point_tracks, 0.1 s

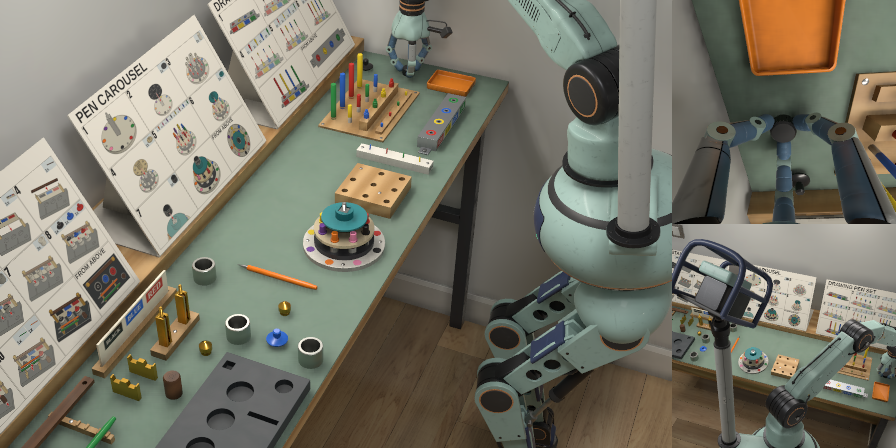R 176 -378 2395, 0 79 61, -84 33 -43, 26, tips 0 -22 146, 17 10 147, -18 10 146. Base. Camera 1187, 0 -79 -61
0: (410.2, 21.3, 2.321)
1: (415.3, 64.2, 2.405)
2: (400.1, 69.2, 2.385)
3: (0.000, -0.022, 0.146)
4: (0.017, 0.010, 0.147)
5: (-0.018, 0.010, 0.146)
base: (0.000, 0.000, 0.000)

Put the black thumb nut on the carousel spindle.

0: (410.2, 21.3, 2.321)
1: (412.8, 65.0, 2.401)
2: (402.6, 68.3, 2.388)
3: (0.000, -0.015, 0.144)
4: (0.009, 0.006, 0.143)
5: (-0.012, 0.007, 0.143)
